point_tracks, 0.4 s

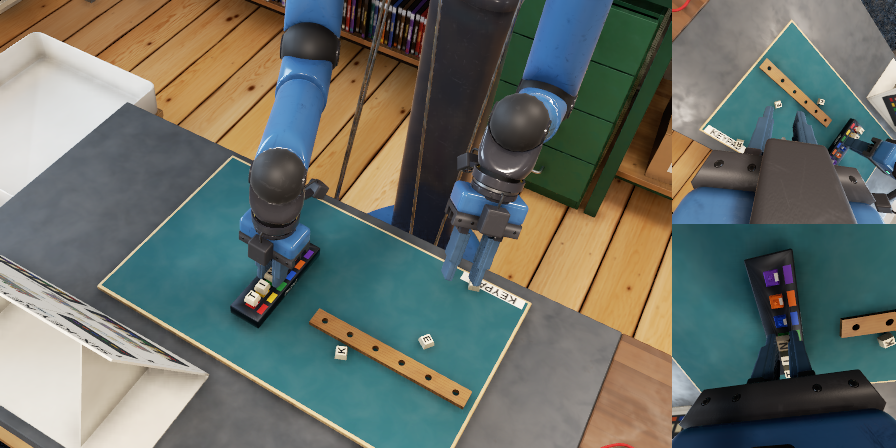R -99 76 1194, -10 63 77, 84 46 -27, 17. L 177 67 1071, -27 89 37, -96 -21 -19, 30. Base. Camera 1015, 6 -65 -76
0: (274.2, 223.5, 1.102)
1: (261.6, 265.8, 1.199)
2: (281.2, 277.3, 1.189)
10: (491.2, 193.4, 1.026)
11: (445.0, 267.2, 1.066)
12: (478.4, 274.3, 1.075)
base: (0.000, 0.000, 0.000)

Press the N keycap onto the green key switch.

0: (274.0, 227.2, 1.109)
1: (265.8, 271.7, 1.204)
2: (276.4, 277.9, 1.199)
10: (491.2, 193.3, 1.026)
11: (445.0, 267.1, 1.066)
12: (478.4, 274.2, 1.075)
